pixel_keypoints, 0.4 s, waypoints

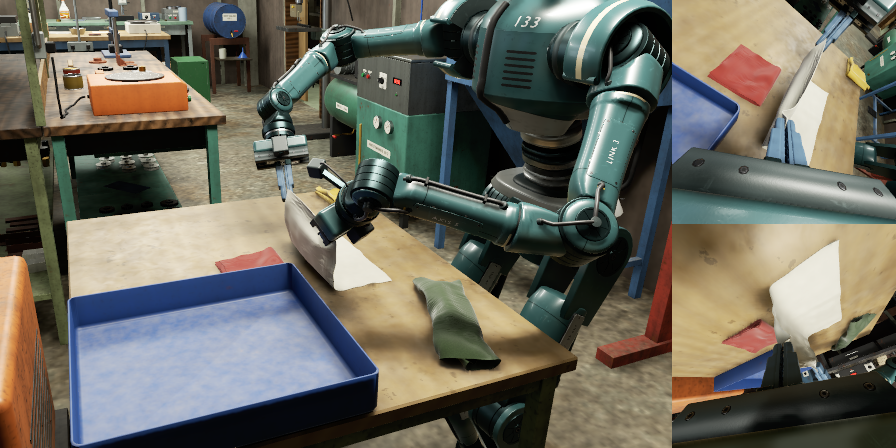R -99 -59 1245, 16 94 -32, 99 -14 6, 2. L -12 18 1058, -32 35 88, 75 -46 47, 2. Base. Camera 518, 2 -93 -37

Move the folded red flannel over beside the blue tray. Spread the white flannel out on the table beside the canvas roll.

R462381512456458510469460515 L529475515512516512499518512 B500500500
